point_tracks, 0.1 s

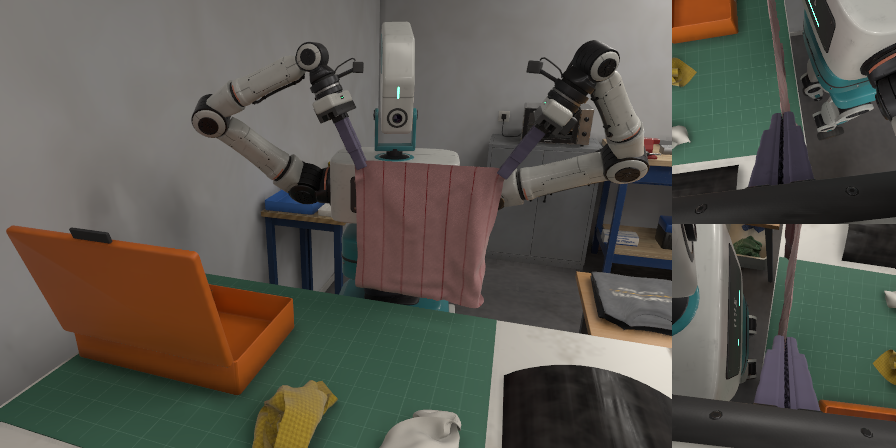R 57 -141 1127, 42 89 17, -34 33 -88, 2. L 355 -111 1024, -49 74 46, 34 -33 88, 2. Base. Camera 629, -1 -94 -34
0: (337.9, 113.8, 1.106)
1: (361.3, 161.0, 1.136)
2: (358.5, 163.1, 1.117)
10: (543.6, 122.4, 0.969)
11: (504.5, 169.0, 1.034)
12: (504.2, 171.4, 1.015)
base: (0.000, 0.000, 0.000)

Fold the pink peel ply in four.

0: (337.8, 113.7, 1.106)
1: (361.0, 161.0, 1.136)
2: (358.5, 163.0, 1.118)
10: (543.7, 122.3, 0.969)
11: (504.7, 169.0, 1.033)
12: (504.4, 171.3, 1.015)
